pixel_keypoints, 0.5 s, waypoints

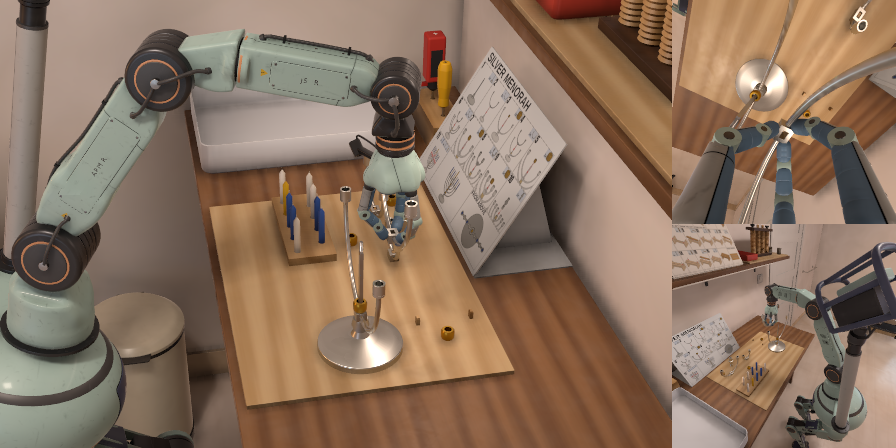R 91 11 1788, 1 84 54, 98 -10 14, 18, tips 0 -14 146, 16 9 146, -16 9 146. Base. Camera 1201, 0 -84 -54

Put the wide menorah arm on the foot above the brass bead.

R526398476518500477533498476t500518490i474486483m527485482 B500500500
